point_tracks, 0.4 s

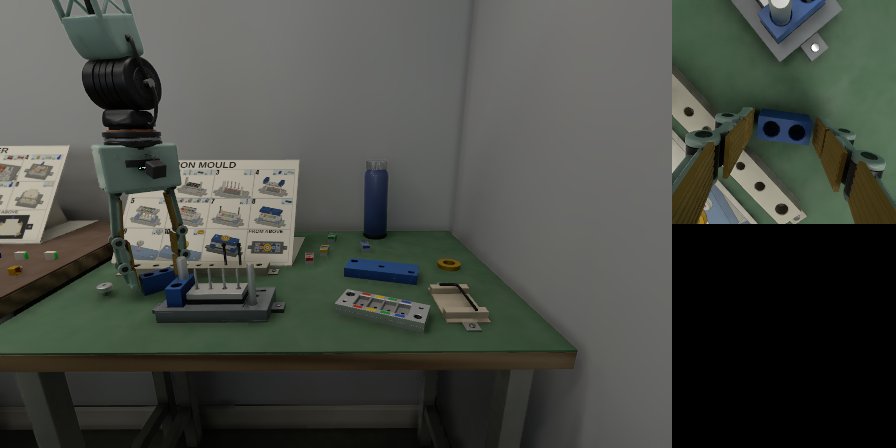R -354 89 650, 1 96 28, -73 20 -65, 70. Base. Camera 1089, -1 -96 -28
0: (144.9, 209.2, 0.617)
1: (179.1, 262.1, 0.680)
2: (129.0, 275.3, 0.621)
base: (0.000, 0.000, 0.000)

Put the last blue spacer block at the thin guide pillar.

0: (144.8, 210.1, 0.617)
1: (174.9, 264.0, 0.675)
2: (133.8, 274.8, 0.626)
